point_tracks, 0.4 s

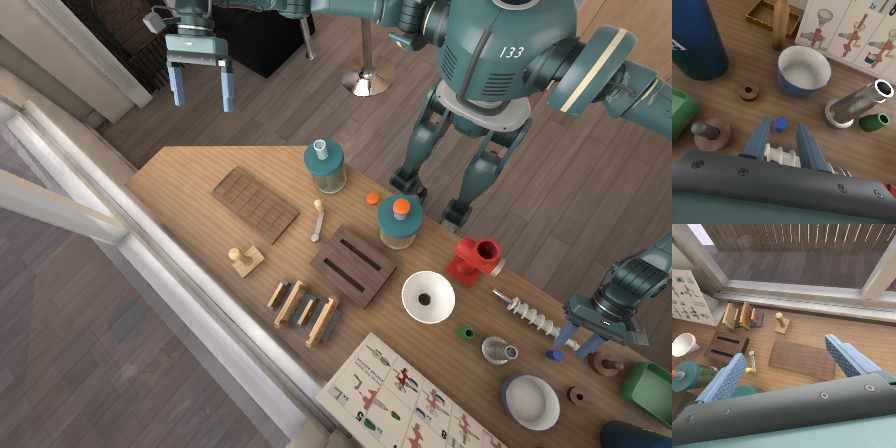R -283 -260 655, -8 89 45, -96 -19 22, 110. L 527 277 688, -23 83 51, -87 -41 27, 36. Base. Camera 885, -14 -34 -93
0: (195.5, 36.1, 0.602)
1: (229.3, 104.6, 0.641)
2: (177.0, 98.1, 0.670)
10: (605.7, 309.6, 0.627)
11: (556.0, 339.8, 0.696)
12: (583.0, 352.8, 0.680)
base: (0.000, 0.000, 0.000)

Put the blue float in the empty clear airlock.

0: (195.5, 36.1, 0.601)
1: (229.3, 104.8, 0.641)
2: (177.0, 98.2, 0.669)
10: (593.1, 319.1, 0.651)
11: (547.8, 348.6, 0.718)
12: (572.0, 360.2, 0.704)
